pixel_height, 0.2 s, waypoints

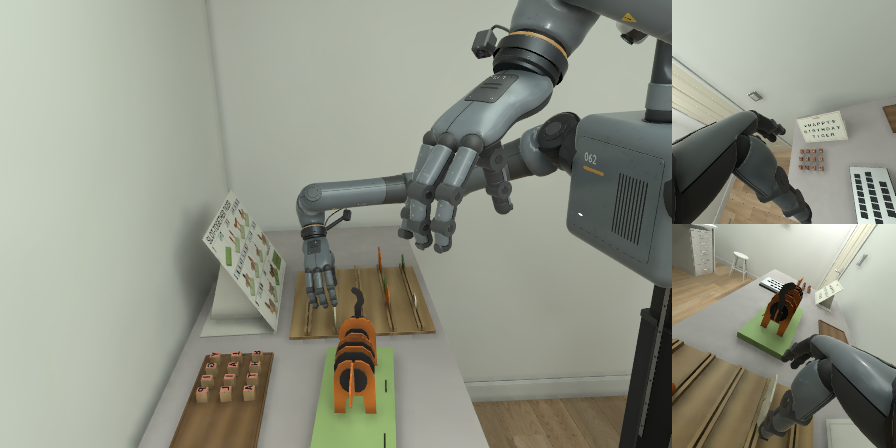R -38 598 1165, 21 98 0, -10 2 -99, 89, tips 16 -6 124, 28 99 125, 6 99 125, -17 99 121. L 114 169 478, 0 100 0, 83 0 56, 96, tips 17 13 122, 29 -106 123, 6 -107 125, -18 -107 121. Base. Camera 701, -2 34 94, 100 4 0

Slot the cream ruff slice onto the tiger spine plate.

R331297085501500500499t500501500i500499500m500500500r500499500 L461214532 B500500500
